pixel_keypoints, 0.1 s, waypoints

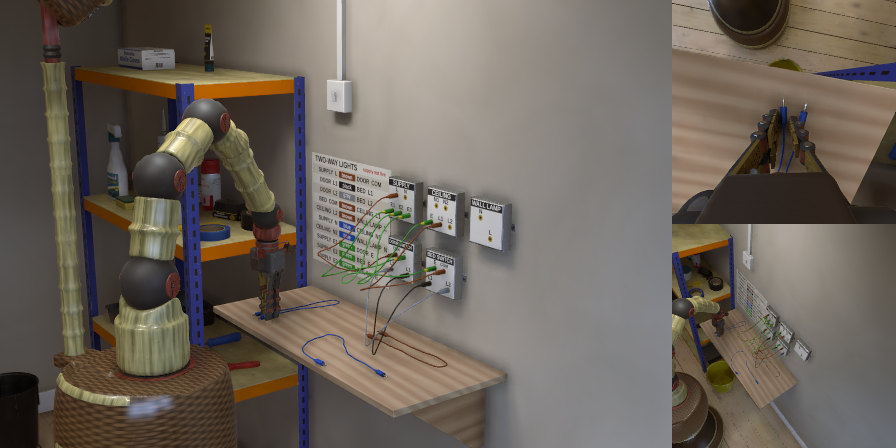R -189 242 2504, 0 97 23, -73 -16 66, 17. Base. Camera 854, 0 -97 -24

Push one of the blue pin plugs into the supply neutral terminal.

R431567500435631501428628499 B501499500
